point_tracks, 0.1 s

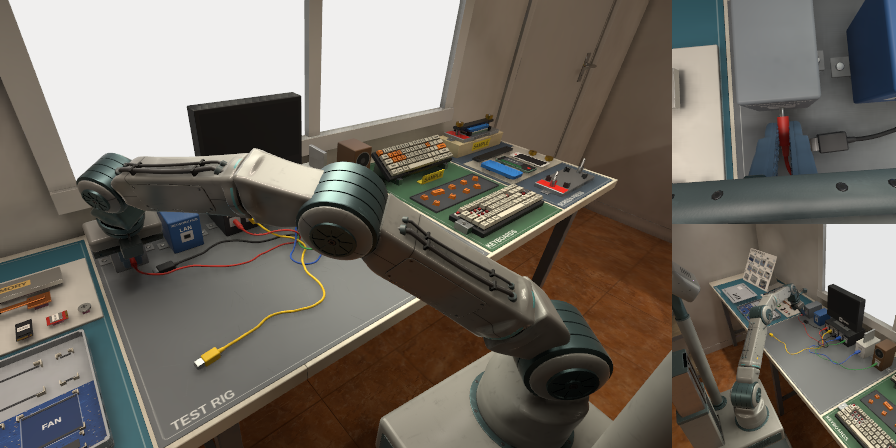R -395 68 715, -30 57 77, 79 -30 53, 10. Camera 505, 4 -84 -54
0: (122.1, 222.5, 0.624)
1: (122.5, 260.6, 0.707)
2: (139.3, 255.2, 0.723)

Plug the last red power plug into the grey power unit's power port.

0: (120.8, 220.1, 0.628)
1: (124.0, 257.4, 0.714)
2: (135.4, 253.8, 0.725)
